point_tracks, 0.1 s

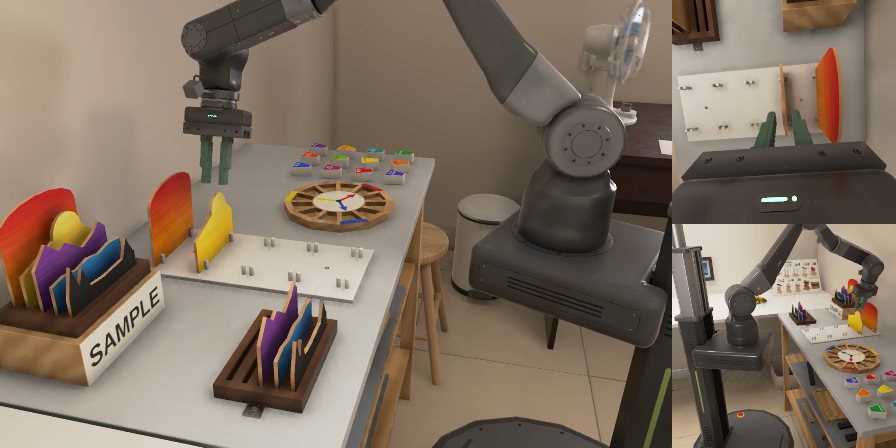R -217 -84 1089, -8 99 10, -97 -10 23, 22. Base. Camera 1344, 0 -90 -43
0: (217.8, 108.5, 1.077)
1: (224.8, 177.3, 1.084)
2: (203.1, 175.4, 1.094)
base: (0.000, 0.000, 0.000)

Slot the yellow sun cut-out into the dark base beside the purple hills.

0: (218.3, 117.4, 1.080)
1: (225.3, 185.9, 1.087)
2: (203.6, 183.9, 1.097)
